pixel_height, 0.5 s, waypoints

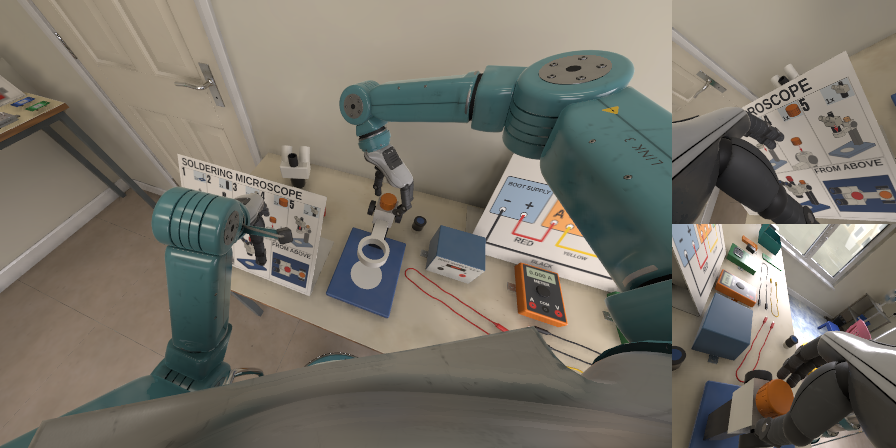R 127 415 361, 0 100 0, 63 0 -77, 51, tips 15 14 124, 21 79 125, 4 80 125. L -154 403 255, 0 100 0, 16 0 -99, 96, tips 15 12 123, 21 -106 124, 4 -106 125. Base. Camera 646, 0 82 57, 100 0 0

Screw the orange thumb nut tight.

R388199231500507500473t500515500i500485500m500485500 L262233243 B500500500
